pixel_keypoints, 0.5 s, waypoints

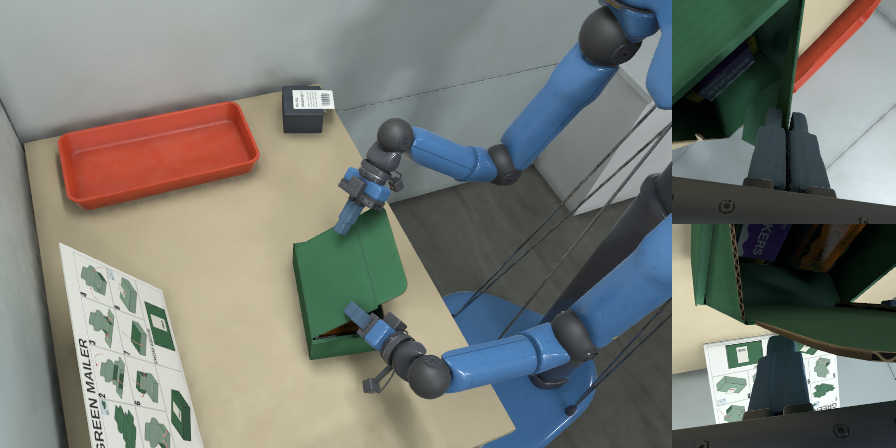R 13 8 1276, -49 84 22, 70 53 -48, 0. L 36 177 1208, -57 -41 71, -53 -48 -70, 7. Base. Camera 1996, 8 -59 -80

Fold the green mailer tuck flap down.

R571473419537541434542551430 L554678501514626503519632498 B500500500
